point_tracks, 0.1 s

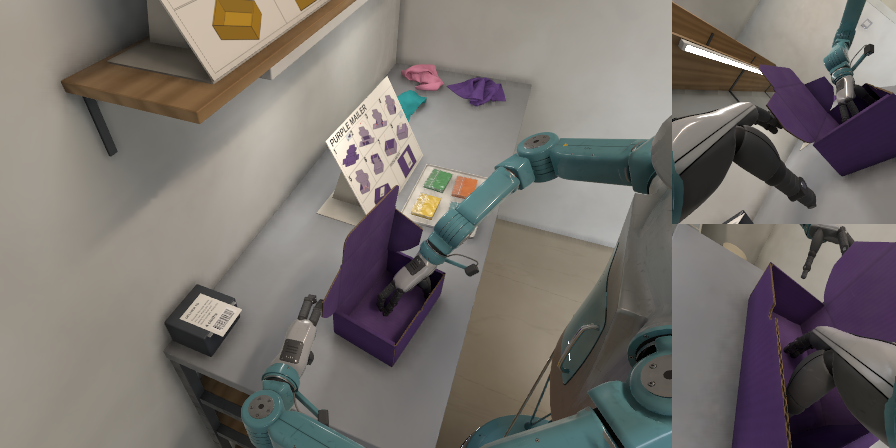R 169 190 1067, -1 74 68, -92 26 -29, 96, tips 15 -13 122, 21 104 125, 4 106 125. L -46 216 888, 18 4 98, -15 99 -1, 96, tips 15 13 123, 21 -105 124, 4 -107 125. Base. Camera 1667, -2 -73 -68
0: (411.2, 268.7, 0.985)
1: (425.7, 294.4, 1.084)
2: (383.7, 309.4, 1.050)
3: (0.015, -0.013, 0.122)
4: (0.021, 0.104, 0.125)
5: (0.004, 0.106, 0.125)
10: (296.6, 344.0, 0.770)
11: (307.9, 358.8, 0.888)
12: (316.7, 301.7, 0.889)
13: (0.015, 0.013, 0.123)
14: (0.021, -0.105, 0.124)
15: (0.004, -0.107, 0.125)
base: (0.000, 0.000, 0.000)

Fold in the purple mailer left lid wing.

0: (410.3, 271.7, 0.992)
1: (426.4, 296.3, 1.090)
2: (384.5, 312.2, 1.058)
3: (0.015, -0.011, 0.123)
4: (0.021, 0.106, 0.125)
5: (0.004, 0.107, 0.126)
10: (307.9, 353.1, 0.762)
11: (318.8, 367.2, 0.879)
12: (329.9, 309.9, 0.879)
14: (0.021, -0.101, 0.125)
